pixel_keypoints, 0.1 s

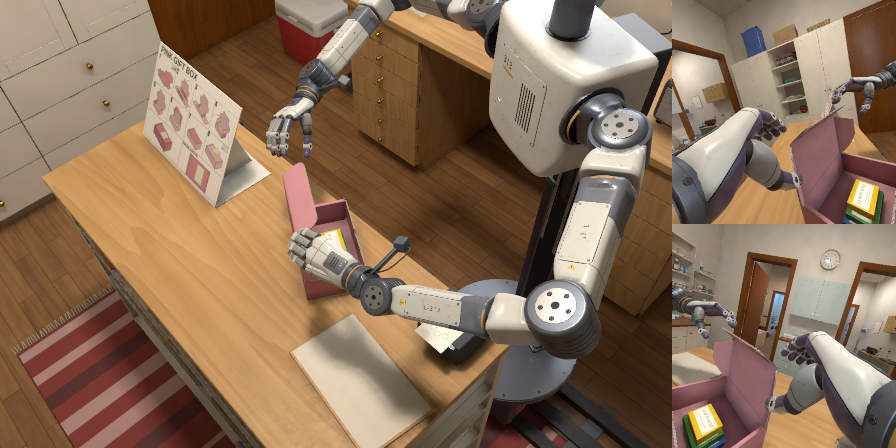R -99 -173 1481, 1 100 3, -62 3 -79, 70, tips 15 4 124, 21 89 126, 4 89 125, -13 90 122, -27 92 108. L -39 48 1291, -29 -7 96, 78 56 28, 70, tips 15 -4 124, 21 -89 126, 4 -89 125, -12 -90 122, -28 -89 109. Base. Camera 2092, -7 -64 -77

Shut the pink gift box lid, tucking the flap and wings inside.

R454315496466392498448389497t499500500i500500500r500500500l500500500 L492542497495554497464508500t500500501i500500500m500500499r500500500l500500500 B500500500
